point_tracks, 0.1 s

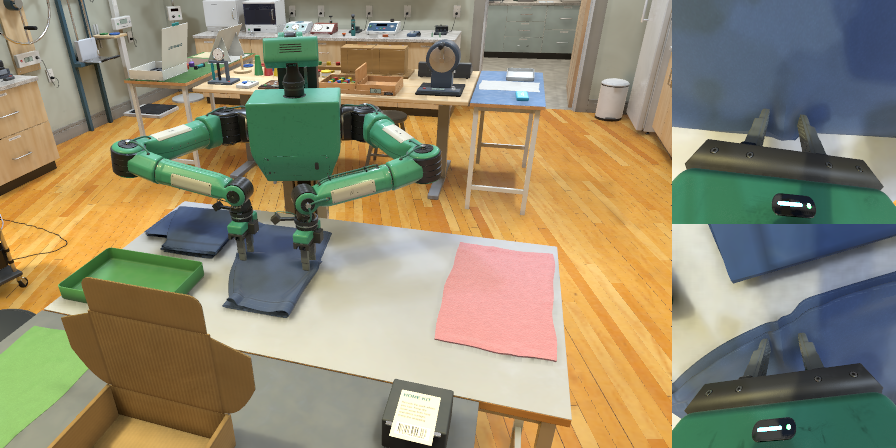R -278 88 1629, 3 88 47, 30 -46 84, 42. L -80 114 1568, 3 88 47, 30 -46 84, 43. Base. Camera 854, -3 -88 -47
0: (241.3, 217.2, 1.573)
1: (241.2, 256.4, 1.603)
2: (250.1, 246.4, 1.655)
10: (305.8, 225.7, 1.511)
11: (311.7, 255.7, 1.594)
12: (304.5, 266.5, 1.541)
base: (0.000, 0.000, 0.000)

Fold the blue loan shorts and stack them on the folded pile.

0: (241.2, 218.3, 1.574)
1: (241.6, 257.1, 1.607)
2: (249.7, 247.9, 1.655)
10: (305.8, 227.0, 1.513)
11: (311.4, 257.3, 1.593)
12: (304.8, 267.3, 1.545)
